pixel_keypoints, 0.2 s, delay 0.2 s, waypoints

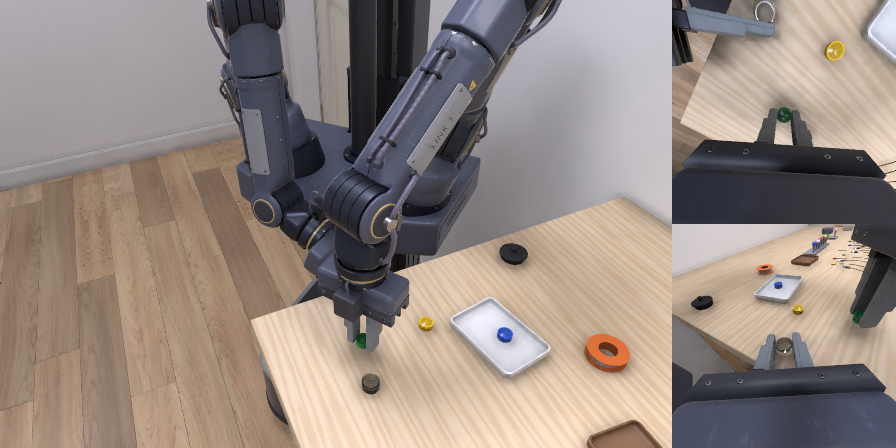R 77 96 830, 78 59 -20, -56 52 -64, 23. L 38 156 730, 4 79 61, 83 32 -46, 20. Camera 603, -4 -79 -61

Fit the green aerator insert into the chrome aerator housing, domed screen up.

R489522501553579498541601503 L548490515549593525530578517
